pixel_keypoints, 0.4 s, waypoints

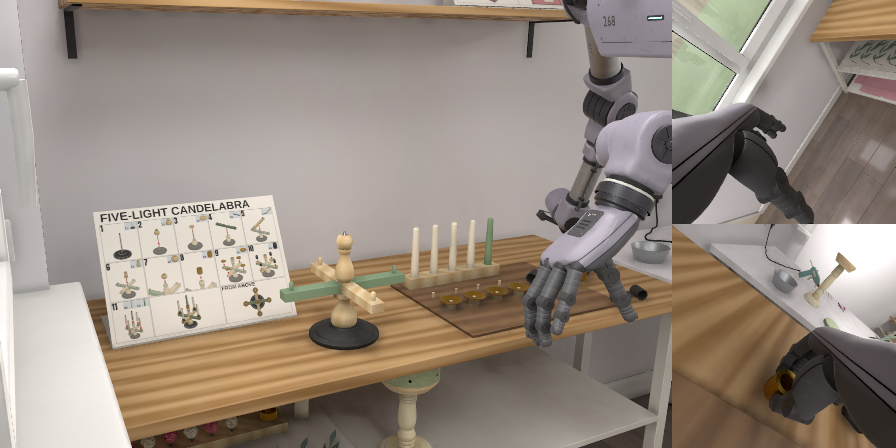R 672 125 1822, -1 96 26, 90 -10 42, 27, tips 14 25 124, 22 67 125, 5 68 125, -11 40 61, -27 38 56. L 294 116 788, 17 98 12, 98 -18 9, 96, tips 15 12 123, 26 -105 124, 5 -106 125, -16 -106 122, -40 -102 103. Base. Camera 618, 0 -97 -26

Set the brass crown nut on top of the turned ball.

R745494498736558499746555496t503518495i499490498m500492497r500500497l500501497 L730497500 B500500500
